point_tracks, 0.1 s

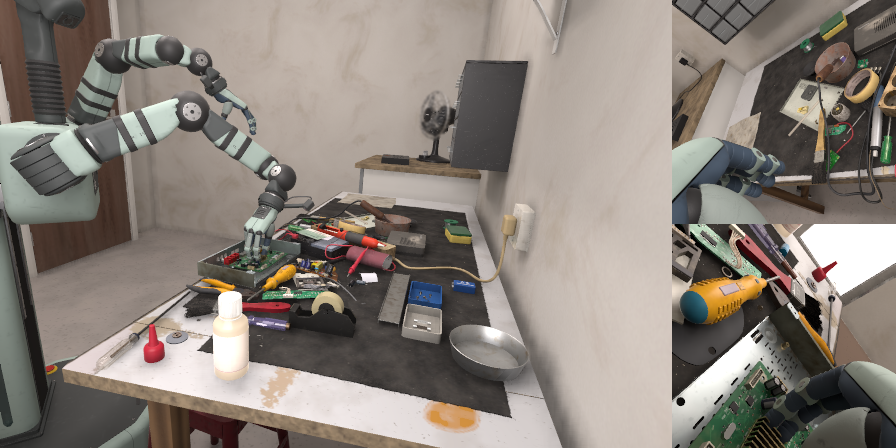R -183 75 876, -13 95 27, -38 21 -90, 20, tips 12 23 104, 19 55 105, 5 55 105, -9 36 47. L -292 -274 1071, -6 96 27, -87 8 -48, 81, tips 13 10 103, 18 -89 104, 3 -89 105, -11 -90 102. Camera 343, 6 -96 -27
0: (262.5, 205.9, 0.843)
1: (263.4, 251.8, 0.894)
2: (254.1, 256.5, 0.858)
3: (0.012, 0.023, 0.104)
4: (0.019, 0.055, 0.105)
5: (0.005, 0.055, 0.105)
6: (-0.009, 0.036, 0.047)
10: (235.2, 86.3, 1.038)
11: (218.2, 129.0, 1.047)
12: (252.5, 130.4, 1.095)
13: (0.013, 0.010, 0.103)
14: (0.018, -0.089, 0.104)
15: (0.003, -0.089, 0.105)
16: (-0.011, -0.090, 0.102)

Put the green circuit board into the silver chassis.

0: (262.4, 206.0, 0.843)
1: (261.6, 252.7, 0.887)
2: (255.8, 255.6, 0.865)
3: (0.015, 0.045, 0.097)
4: (0.018, 0.044, 0.102)
5: (0.005, 0.045, 0.101)
10: (235.1, 86.3, 1.038)
11: (218.1, 128.9, 1.046)
12: (252.5, 130.4, 1.095)
